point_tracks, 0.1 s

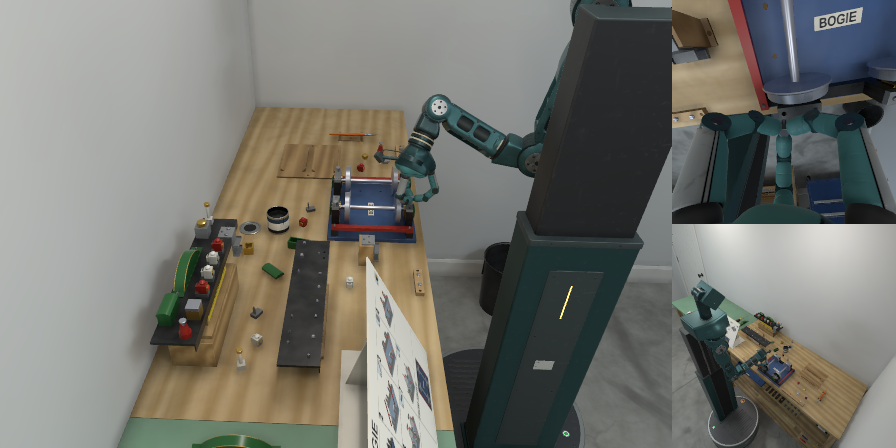R 197 -60 1385, 0 81 58, 67 -43 61, 8, tips 0 -12 135, 11 6 135, -11 6 135. Base. Camera 854, 1 -81 -58
0: (414.8, 159.4, 1.315)
1: (407.5, 202.3, 1.377)
2: (413.7, 198.0, 1.394)
3: (0.000, -0.012, 0.135)
4: (0.011, 0.006, 0.135)
5: (-0.011, 0.006, 0.135)
base: (0.000, 0.000, 0.000)

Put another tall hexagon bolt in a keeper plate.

0: (414.7, 159.9, 1.318)
1: (408.1, 202.1, 1.381)
2: (412.6, 199.1, 1.394)
3: (0.000, -0.009, 0.133)
4: (0.006, 0.004, 0.131)
5: (-0.006, 0.004, 0.131)
